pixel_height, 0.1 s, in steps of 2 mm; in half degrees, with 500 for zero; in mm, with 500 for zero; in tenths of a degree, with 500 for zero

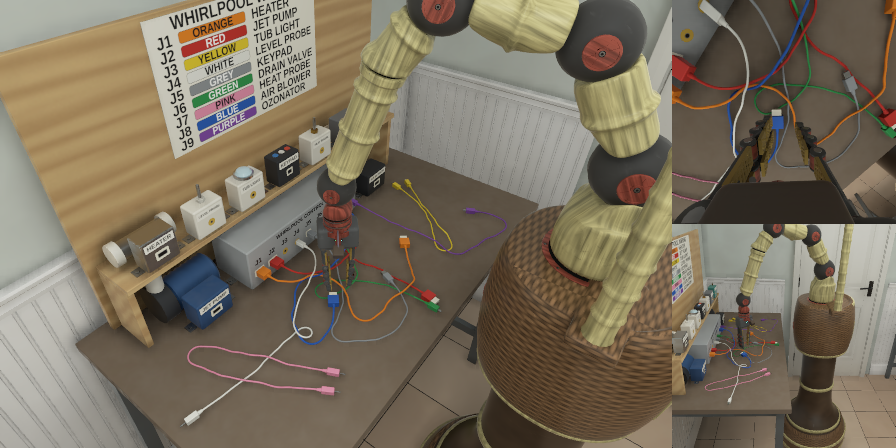R 1 854 821, 1 100 1, 100 -1 6, 36. Base. Camera 1777, 0 64 77, 100 1 0

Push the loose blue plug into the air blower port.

R331287454499501501500 B500500500
